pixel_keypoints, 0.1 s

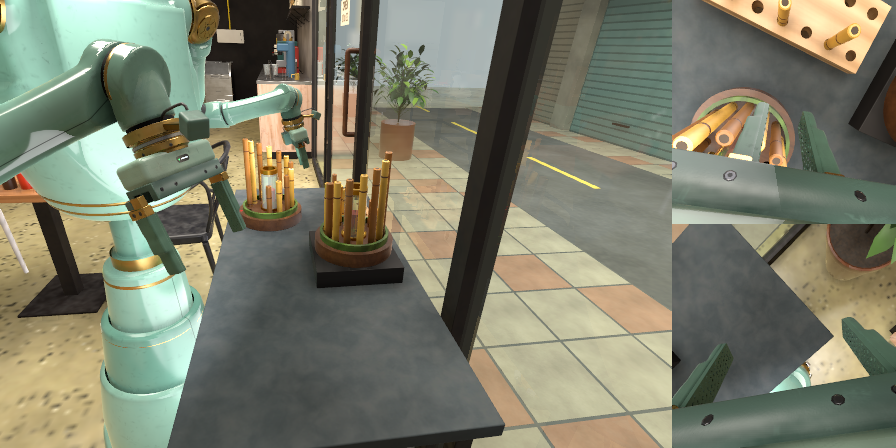R -165 22 477, 35 90 27, -38 40 -84, 110. L -106 -202 1218, 20 84 51, 35 42 -84, 31. Base. Camera 567, 3 -90 -44

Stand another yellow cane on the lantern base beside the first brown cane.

R329393500 L471355514483409519476402516 B500500500
